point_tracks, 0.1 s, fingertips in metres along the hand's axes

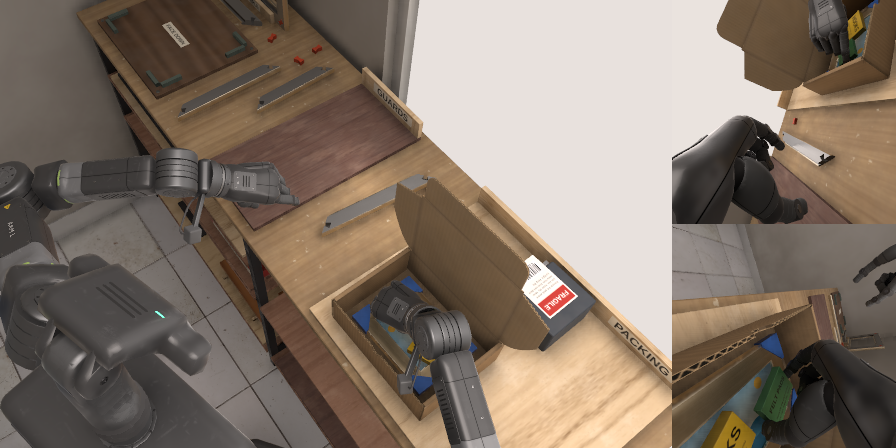R 120 172 1220, 25 16 96, -85 -43 29, 38, tips 15 9 125, 15 80 125, 7 45 65, -10 42 57, -22 42 52. L -118 -40 1222, 23 18 96, -97 5 22, 44, tips 15 -7 124, 15 -87 126, 6 -43 74, -10 -40 66, -21 -39 59. Base. Camera 1158, 0 -55 -83
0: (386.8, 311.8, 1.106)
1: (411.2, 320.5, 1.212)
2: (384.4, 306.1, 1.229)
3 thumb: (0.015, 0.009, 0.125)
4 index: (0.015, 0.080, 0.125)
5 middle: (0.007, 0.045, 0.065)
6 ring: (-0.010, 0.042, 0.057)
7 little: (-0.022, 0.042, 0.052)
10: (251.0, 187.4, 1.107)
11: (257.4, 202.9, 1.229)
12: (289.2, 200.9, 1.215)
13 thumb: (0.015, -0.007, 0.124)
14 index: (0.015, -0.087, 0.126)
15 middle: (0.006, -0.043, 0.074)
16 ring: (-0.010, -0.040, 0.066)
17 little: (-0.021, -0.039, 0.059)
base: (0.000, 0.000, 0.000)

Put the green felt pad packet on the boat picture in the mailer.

0: (386.7, 312.8, 1.109)
1: (410.3, 321.1, 1.216)
2: (384.9, 307.3, 1.232)
3 thumb: (0.015, 0.010, 0.125)
4 index: (0.015, 0.079, 0.125)
5 middle: (0.007, 0.045, 0.064)
10: (251.0, 187.5, 1.107)
11: (257.5, 202.9, 1.229)
12: (289.3, 201.0, 1.214)
13 thumb: (0.015, -0.006, 0.124)
15 middle: (0.006, -0.044, 0.075)
16 ring: (-0.010, -0.040, 0.067)
